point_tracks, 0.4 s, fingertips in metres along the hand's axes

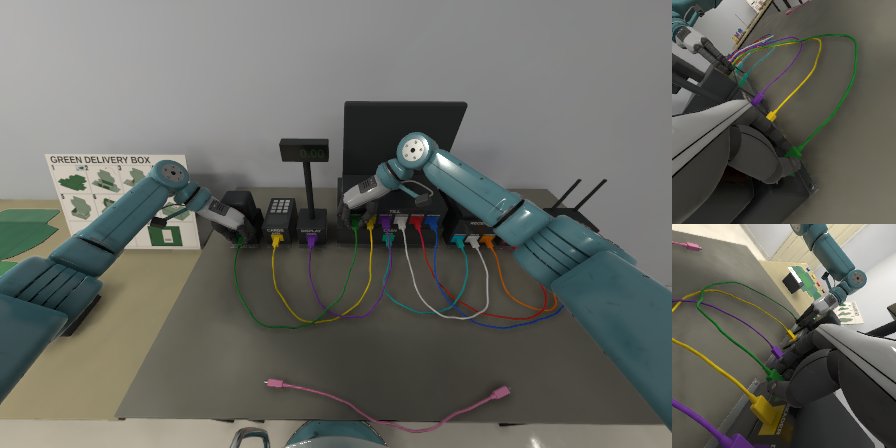R 50 -3 575, -5 63 77, -99 4 -10, 10, tips 17 35 123, 21 60 125, 4 60 125. L -269 46 628, 1 65 76, -100 -7 6, 10, tips 16 -34 124, 17 -59 125, 4 -59 125. Base. Head 0 46. Camera 520, 0 -70 -71
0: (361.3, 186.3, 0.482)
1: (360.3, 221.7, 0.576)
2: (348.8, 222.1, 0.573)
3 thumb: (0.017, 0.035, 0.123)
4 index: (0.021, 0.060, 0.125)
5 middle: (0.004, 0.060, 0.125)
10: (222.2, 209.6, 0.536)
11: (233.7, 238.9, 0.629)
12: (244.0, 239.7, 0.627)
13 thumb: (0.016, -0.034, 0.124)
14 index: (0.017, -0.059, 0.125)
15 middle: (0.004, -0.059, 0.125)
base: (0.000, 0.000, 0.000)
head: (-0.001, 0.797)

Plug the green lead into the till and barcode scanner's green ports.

0: (363.2, 184.3, 0.491)
1: (360.0, 218.3, 0.587)
2: (352.4, 218.5, 0.585)
3 thumb: (0.018, 0.061, 0.113)
4 index: (0.020, 0.041, 0.117)
5 middle: (0.004, 0.051, 0.121)
10: (222.1, 207.7, 0.543)
11: (235.8, 235.9, 0.638)
12: (242.6, 236.3, 0.637)
13 thumb: (0.019, -0.062, 0.112)
14 index: (0.020, -0.039, 0.117)
15 middle: (0.005, -0.050, 0.121)
head: (0.001, 0.797)
